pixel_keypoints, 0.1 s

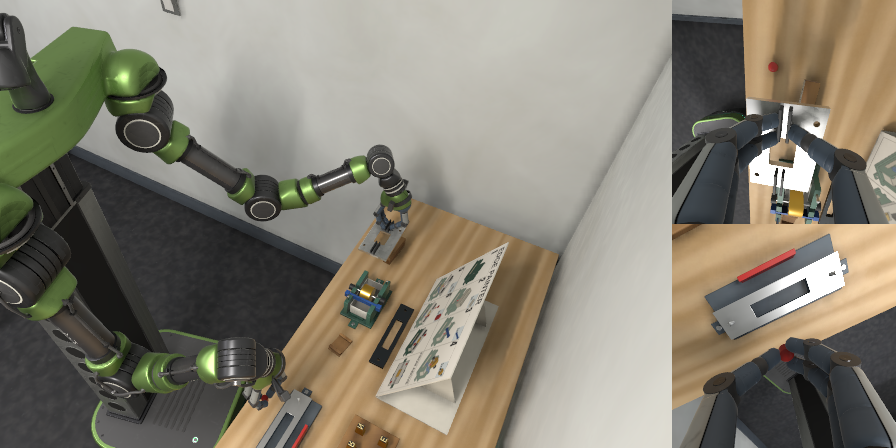R -161 394 1148, -10 73 67, -74 40 -54, 4, tips 0 -11 144, 12 10 146, -12 9 146. L 160 3 1514, -10 64 76, 86 43 -25, 7, tips 0 12 144, 12 -12 146, -12 -12 146. Base. Camera 1229, 1 -68 -74

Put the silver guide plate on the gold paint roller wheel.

R430713500432751498426758502t500512495i500490496m500488495 L558466487553509487548504486t500466478i500531482m500532481 B500500500
